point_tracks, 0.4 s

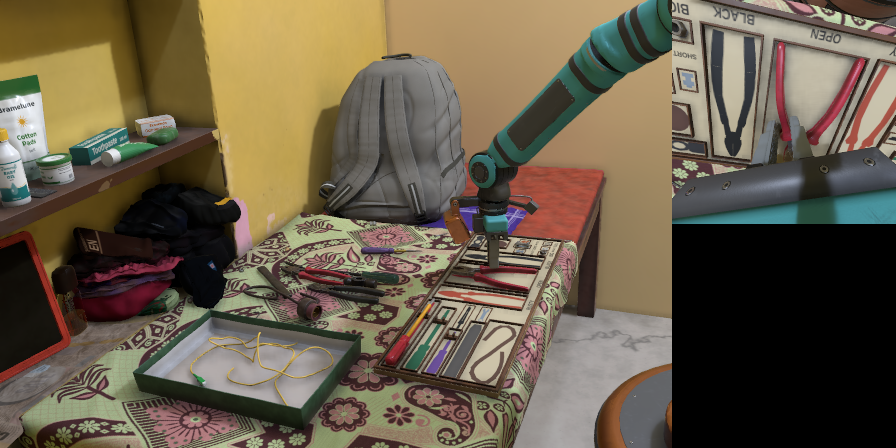R 362 84 1589, 8 93 36, -5 36 -93, 18. Base. Camera 725, -8 -93 -36
0: (492.1, 210.7, 1.546)
1: (490.7, 256.1, 1.607)
2: (493.4, 262.9, 1.572)
base: (0.000, 0.000, 0.000)

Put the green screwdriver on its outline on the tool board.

0: (455.8, 189.3, 1.530)
1: (457.1, 235.5, 1.592)
2: (456.6, 242.7, 1.554)
